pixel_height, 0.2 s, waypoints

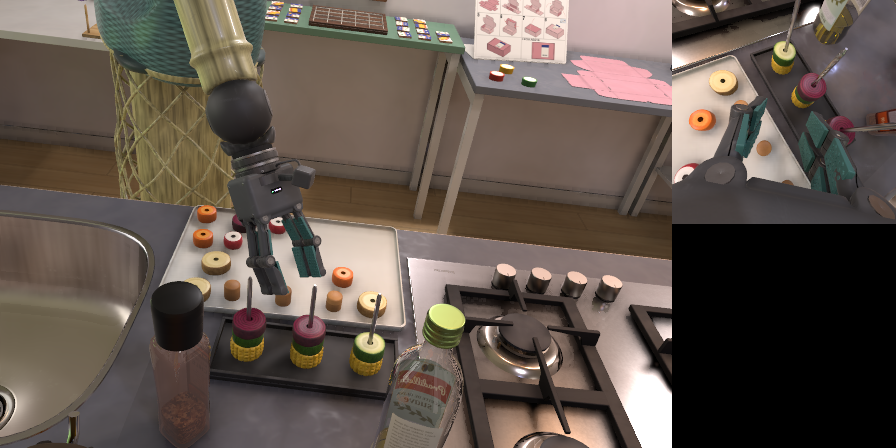R -5 507 609, 38 82 -43, -74 -1 -68, 54. Base. Camera 592, 6 56 82, 99 -11 0

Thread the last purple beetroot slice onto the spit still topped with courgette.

R278252079501498500500 B500500500
